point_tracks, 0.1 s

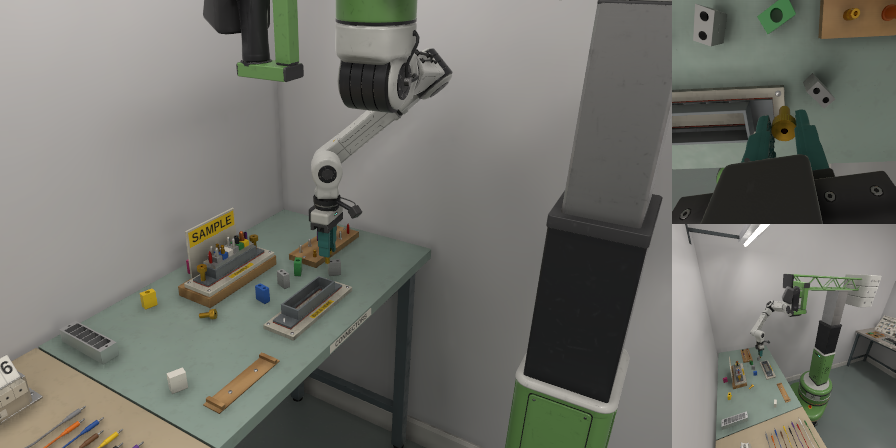R -23 67 1527, 0 90 43, 42 -39 82, 24. Base. Camera 1614, -1 -90 -43
0: (326.0, 206.6, 1.476)
1: (322.7, 251.9, 1.509)
2: (329.9, 244.8, 1.545)
base: (0.000, 0.000, 0.000)

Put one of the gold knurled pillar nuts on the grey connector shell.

0: (329.0, 217.0, 1.455)
1: (326.7, 262.5, 1.489)
2: (332.0, 255.4, 1.523)
